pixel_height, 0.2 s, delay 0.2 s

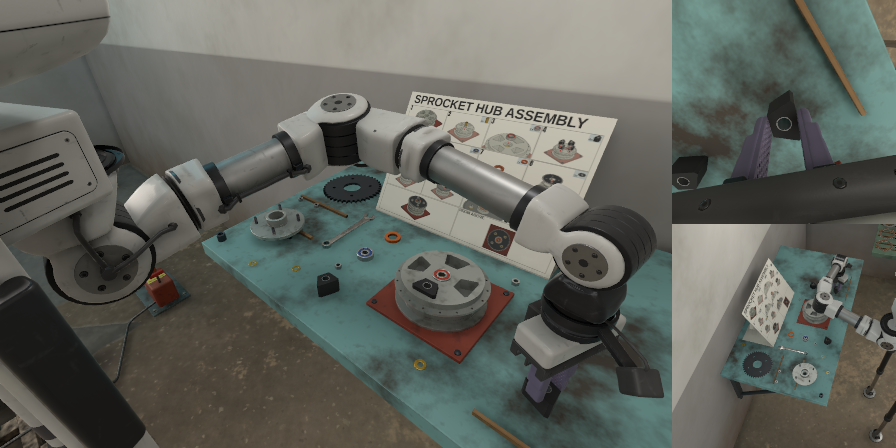R 234 453 279, 0 100 1, -93 1 -37, 27. Base. Camera 500, -5 55 83, 100 9 0

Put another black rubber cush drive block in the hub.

R521327093500425500499
